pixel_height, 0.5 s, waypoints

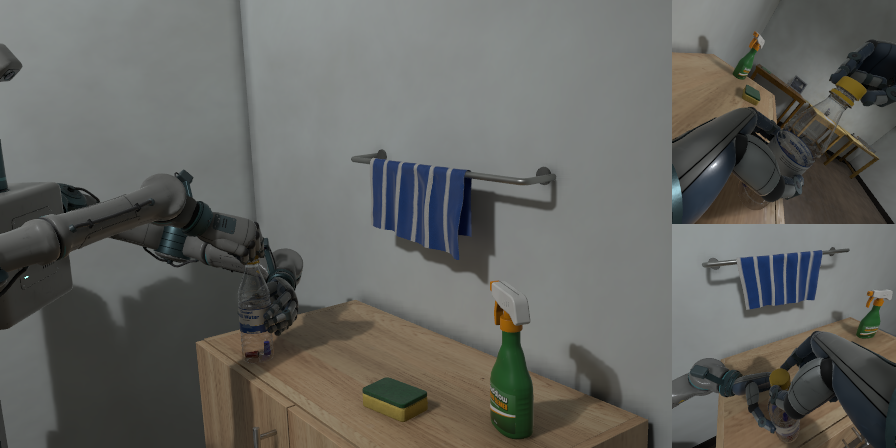R -187 343 1372, 9 74 66, 99 0 -14, 6, tips 16 31 121, 16 72 123, 7 33 70, -8 29 65, -17 31 56. L -183 470 1381, -63 23 -74, -76 1 65, 56, tips 15 -15 122, 21 -87 123, 4 -83 123, -12 -84 120, -28 -84 106. Camera 561, -1 21 98, 100 5 0

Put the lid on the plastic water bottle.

R246252218499543500494t501514495i502485498m500499500r500500499l500500501 L255312092502501499485t500473493i500505501m500519496r500503500l500500500
